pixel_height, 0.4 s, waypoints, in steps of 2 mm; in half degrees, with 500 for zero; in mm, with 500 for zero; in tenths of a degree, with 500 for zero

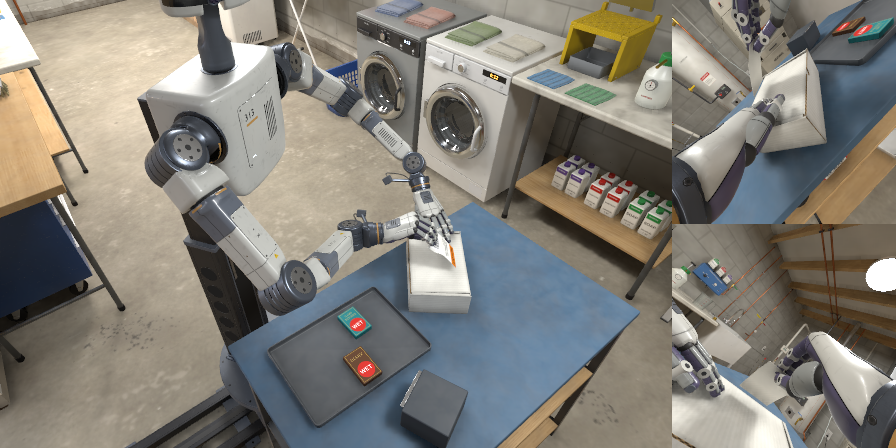R 217 882 883, 83 56 -6, 56 -82 9, 0, tips 15 41 124, 20 52 126, 4 51 125, -12 47 122, -28 49 110. L 228 1015 1029, 3 98 -22, -30 21 93, 30, tips 56 -104 74, 27 -143 97, 4 -154 101, -17 -144 98, -40 -123 85. Base. Camera 1860, -3 68 73, 100 5 0

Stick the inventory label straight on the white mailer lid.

R438235489t500512496i500490497m501496498r500500500l500500500 L422234419503501502485t500500500i500500500m501509509r500503503l500500501
